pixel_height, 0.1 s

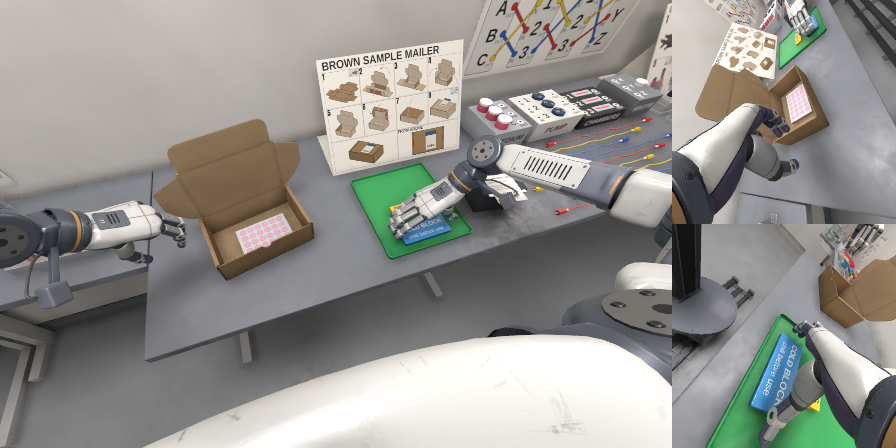R 226 596 406, 0 100 -1, -94 0 -33, 96, tips 15 -36 106, 21 130 107, 4 130 108, -13 131 104, -30 123 86. L -327 467 271, -6 98 17, -78 6 -63, 45, tips 15 -17 125, 24 -77 125, 6 -77 125, -10 -40 66, -22 -39 60. Base. Head -19 55. Camera 613, 0 82 58, 100 0 0

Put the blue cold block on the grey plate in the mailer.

R423229010500500500500t500500500i500499501m500500500r500500500l499502497 L162248147500500500501t500500500i500500500m500500500r500500500l500499500 B500500500
